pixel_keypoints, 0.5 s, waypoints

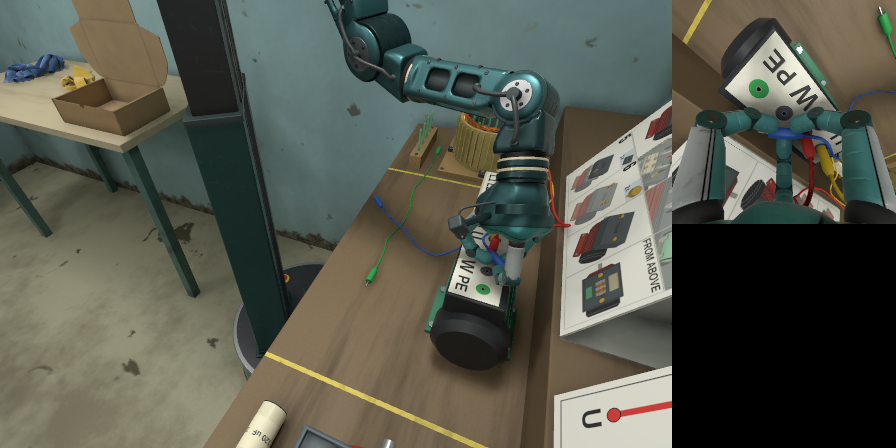R 242 67 581, 5 76 65, 13 -65 75, 16, tips 0 -16 135, 14 8 134, -15 8 135. Base. Camera 1355, -5 -76 -65

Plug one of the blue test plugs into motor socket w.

R650461448638572452636557436t500502499i497498498m505497496
